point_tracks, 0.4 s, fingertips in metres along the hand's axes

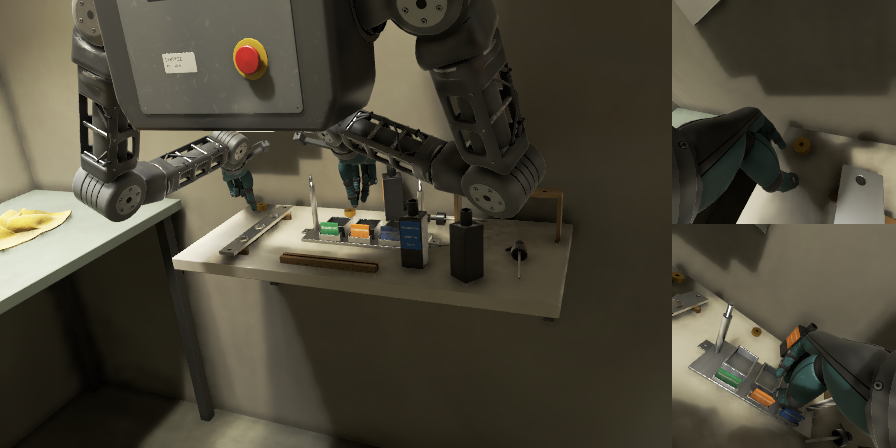R 46 -56 1265, 10 92 37, 40 -38 83, 16, tips 15 31 125, 24 62 126, 6 62 125, -10 40 66. L -226 -57 1542, 26 87 42, 37 32 -87, 26, tips 15 -19 124, 16 -75 126, 6 -43 74, -10 -40 66. Base. Camera 545, -10 -92 -38
0: (351.1, 143.4, 1.220)
1: (353.1, 200.0, 1.250)
2: (359.2, 194.4, 1.280)
3 thumb: (0.015, 0.031, 0.125)
4 index: (0.024, 0.062, 0.126)
5 middle: (0.006, 0.062, 0.125)
6 ring: (-0.010, 0.040, 0.066)
10: (234.7, 160.2, 1.491)
11: (251.8, 204.1, 1.522)
12: (247.6, 199.2, 1.562)
13 thumb: (0.015, -0.019, 0.124)
14 index: (0.016, -0.075, 0.126)
15 middle: (0.006, -0.043, 0.074)
16 ring: (-0.010, -0.040, 0.066)
base: (0.000, 0.000, 0.000)

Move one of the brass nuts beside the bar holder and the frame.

0: (351.0, 143.5, 1.221)
1: (353.0, 200.2, 1.250)
2: (359.1, 194.5, 1.280)
5 middle: (0.006, 0.062, 0.126)
10: (237.9, 159.0, 1.503)
11: (254.9, 202.6, 1.534)
12: (250.7, 197.7, 1.574)
13 thumb: (0.015, -0.019, 0.125)
14 index: (0.015, -0.076, 0.126)
15 middle: (0.006, -0.044, 0.074)
